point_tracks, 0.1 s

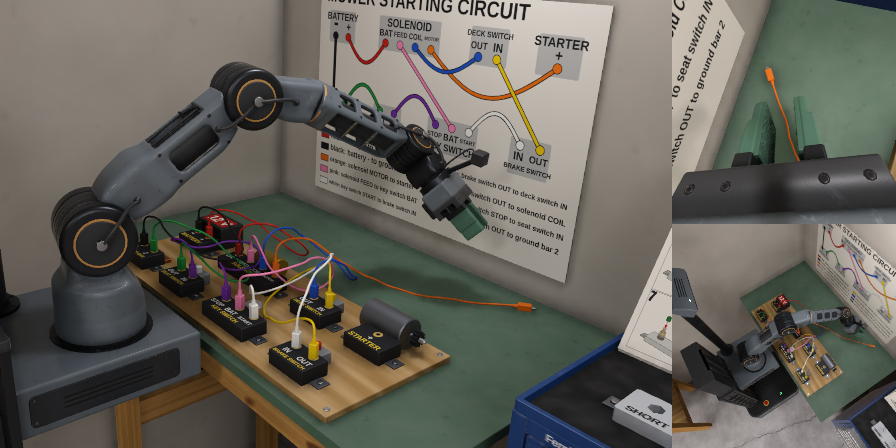R 255 6 1271, 64 77 -2, -39 29 -87, 22. Base. Camera 1448, 4 -94 -35
0: (431.5, 176.3, 1.274)
1: (475.6, 222.9, 1.289)
2: (470.7, 229.7, 1.253)
base: (0.000, 0.000, 0.000)

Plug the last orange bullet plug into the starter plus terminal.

0: (437.2, 201.3, 1.284)
1: (488.2, 237.4, 1.303)
2: (487.1, 245.2, 1.265)
